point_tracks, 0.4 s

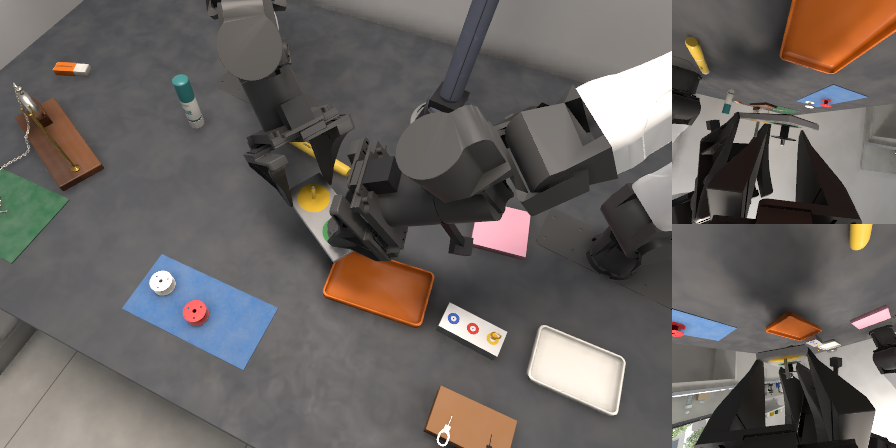R -37 -47 584, 39 85 34, 83 -49 28, 55. L 8 4 547, -81 6 58, -26 85 -46, 40. Camera 1385, -1 -50 -86
0: (263.8, 97.4, 0.543)
1: (280.5, 200.6, 0.574)
2: (330.4, 172.8, 0.595)
10: (435.8, 219.4, 0.477)
11: (334.8, 248.1, 0.533)
12: (347.7, 205.0, 0.561)

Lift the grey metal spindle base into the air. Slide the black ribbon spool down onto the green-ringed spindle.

0: (264.1, 99.0, 0.543)
1: (285.0, 200.2, 0.575)
2: (328.0, 175.6, 0.593)
10: (451.9, 218.3, 0.467)
11: (348.1, 248.2, 0.525)
12: (360.4, 204.0, 0.552)
